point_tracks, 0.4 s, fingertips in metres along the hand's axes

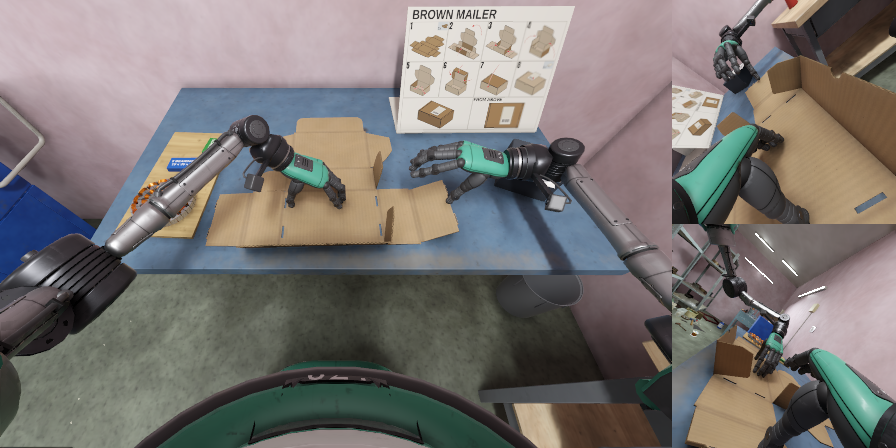R 207 -82 567, -63 36 69, -76 -45 -46, 96, tips 14 -17 121, 21 104 125, 4 106 125, -12 107 122, -28 103 103. L -49 -49 635, 2 55 84, -100 1 2, 96, tips 16 10 122, 21 -104 125, 4 -106 125, -12 -106 122, -28 -105 102. Base. Head 0 52. Camera 1335, 0 -56 -83
0: (490.1, 154.4, 0.484)
1: (447.5, 198.0, 0.593)
2: (415.1, 169.8, 0.540)
3 thumb: (0.014, -0.017, 0.121)
4 index: (0.021, 0.104, 0.125)
5 middle: (0.004, 0.106, 0.125)
6 ring: (-0.012, 0.107, 0.122)
7 little: (-0.028, 0.103, 0.103)
10: (309.2, 166.0, 0.535)
11: (290.3, 202.8, 0.636)
12: (338.7, 202.2, 0.634)
13 thumb: (0.016, 0.010, 0.122)
14 index: (0.021, -0.104, 0.125)
15 middle: (0.004, -0.106, 0.125)
16 ring: (-0.012, -0.106, 0.122)
17 little: (-0.028, -0.105, 0.102)
base: (0.000, 0.000, 0.000)
head: (0.000, 0.906)

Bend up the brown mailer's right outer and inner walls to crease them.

0: (481.3, 149.0, 0.473)
1: (434.8, 193.1, 0.580)
2: (404.9, 161.6, 0.521)
3 thumb: (0.019, 0.002, 0.127)
4 index: (0.021, 0.106, 0.124)
7 little: (-0.028, 0.104, 0.102)
10: (309.8, 171.4, 0.546)
11: (289.4, 206.9, 0.645)
12: (337.2, 207.3, 0.646)
13 thumb: (0.016, 0.008, 0.123)
14 index: (0.021, -0.106, 0.125)
15 middle: (0.005, -0.102, 0.128)
